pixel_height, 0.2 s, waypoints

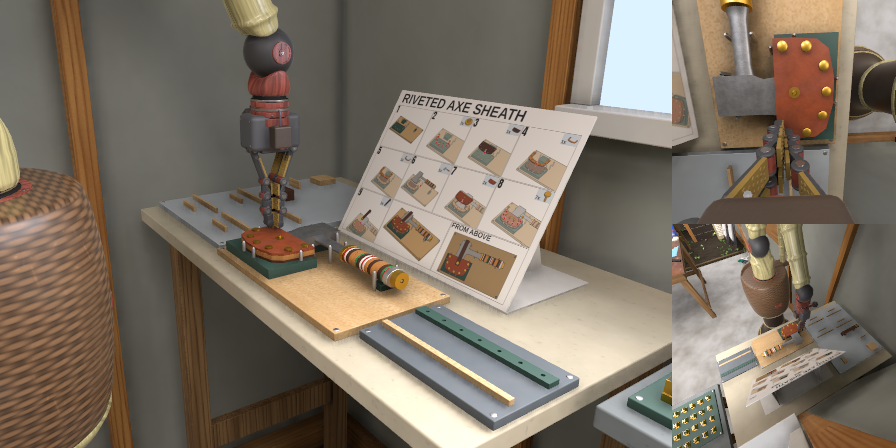R -112 318 1002, -1 100 -1, -83 -2 -56, 0. Base. Camera 371, 0 32 95, 100 0 0

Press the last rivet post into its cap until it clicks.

R272206067501500500534 B500500500
